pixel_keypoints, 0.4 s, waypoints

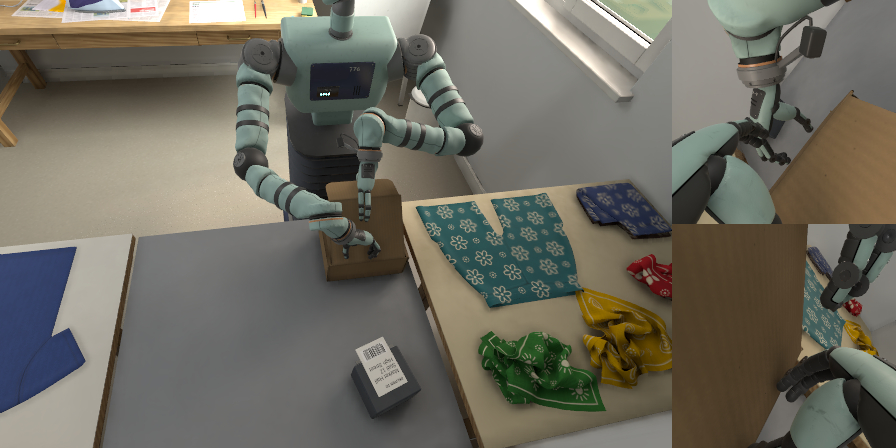R 61 82 949, -5 66 75, 99 -8 14, 50, tips 13 8 104, 18 71 105, 4 71 105. L 68 -60 965, -6 65 76, -2 -76 65, 81, tips 13 32 89, 17 -110 89, 3 -111 91. Base. Camera 1704, 6 -59 -80

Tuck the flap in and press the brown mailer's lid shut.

R526500500t500500500i500500500m500500500 L529417510523452505525489499t499499500i500500500m500500500 B500500500
